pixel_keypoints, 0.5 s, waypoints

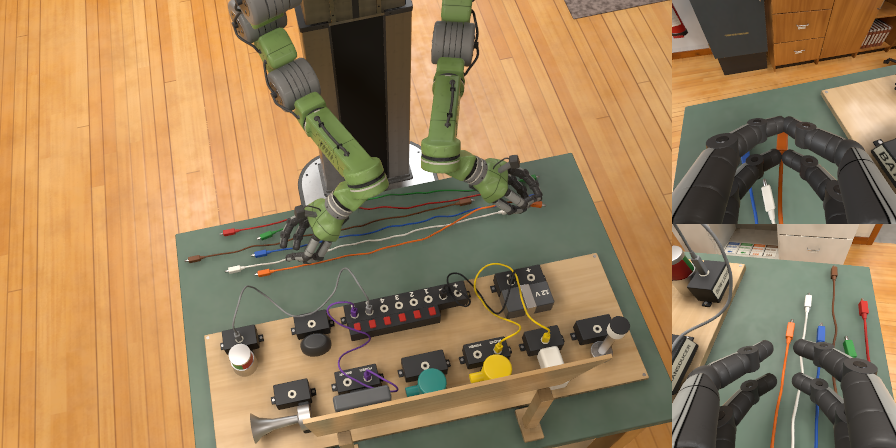R -92 58 1611, -60 60 53, -36 -80 48, 18, tips 18 -17 146, 18 17 147, -18 15 147, -18 -15 147. L 426 -56 1609, 84 35 41, -12 87 -48, 0, tips 18 4 145, 18 -5 145, -18 -9 146, -18 6 146. Base. Camera 1496, -8 -49 -87

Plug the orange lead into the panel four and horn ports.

R478526529435568517434551515t500501500i500500500m500500500r500500500 L651430500t500470478i500543464m500546463r500457463 B500500500
